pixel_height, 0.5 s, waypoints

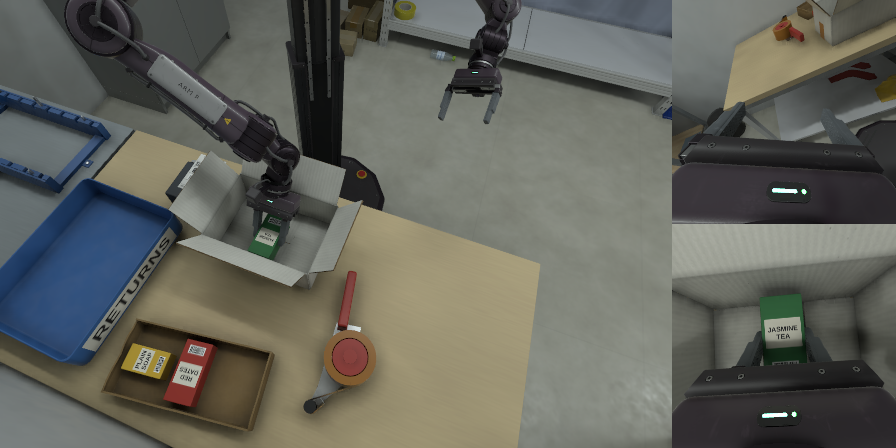R -154 777 390, -19 85 -50, -93 0 36, 55. L 334 681 686, -33 43 -84, -74 43 52, 110. Base. Camera 834, 1 88 48, 100 -1 0

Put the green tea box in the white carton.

R270239034500500500490 L463115154500500500500 B500500500
